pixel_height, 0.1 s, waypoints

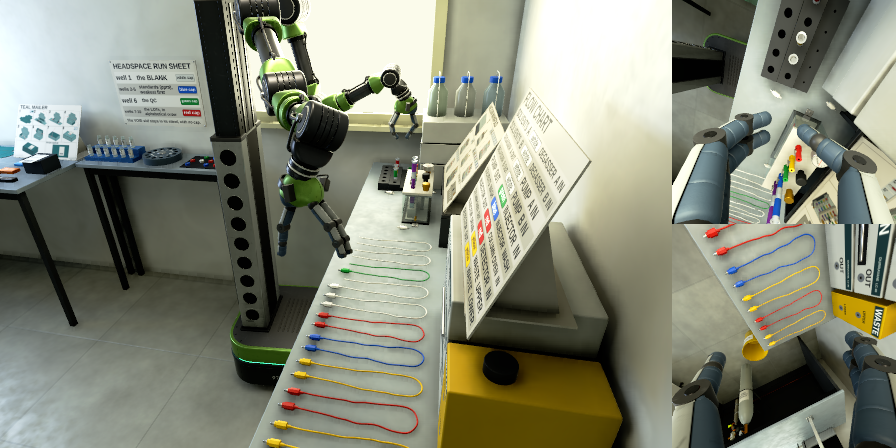R -62 434 719, 13 95 -29, 86 -26 -45, 126, tips 0 -75 146, 12 74 147, -12 74 147. L 248 508 1702, -9 99 -4, 99 10 8, 28, tips 0 23 145, 12 -22 147, -12 -22 147. Base. Camera 757, -2 47 88, 100 3 0

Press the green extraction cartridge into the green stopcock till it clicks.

R311248322500500500500 L398144191501501500499t500499499i500500500m500500500 B500500500
